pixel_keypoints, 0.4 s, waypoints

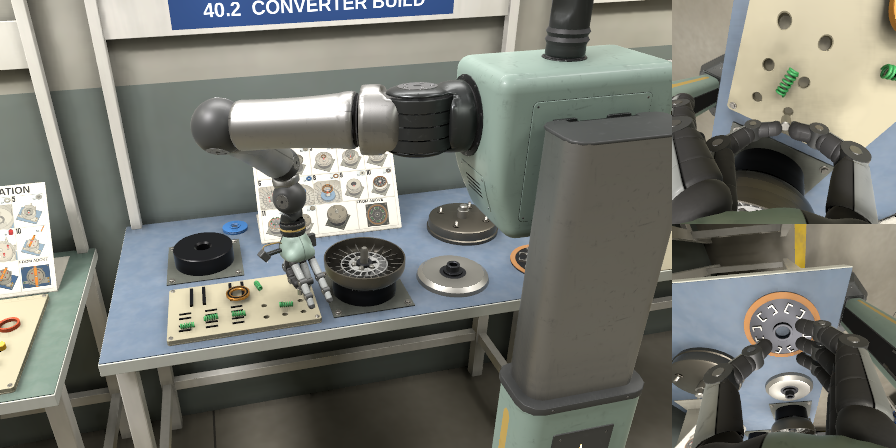R 623 -24 1529, -11 90 41, 22 43 -88, 27, tips 0 -23 145, 23 22 146, 0 21 146, -23 22 146. L -86 157 1415, 8 93 35, -53 -25 81, 6, tips 0 14 129, 23 -97 133, 0 -10 130, -23 -99 133. Base. Camera 827, -2 -88 -47

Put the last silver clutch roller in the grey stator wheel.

R751420500731478502744491498t500500500i500500500m500499499r500500500 L468477477471546477475551481t500493497i500502501m500511494r500506504 B500500500
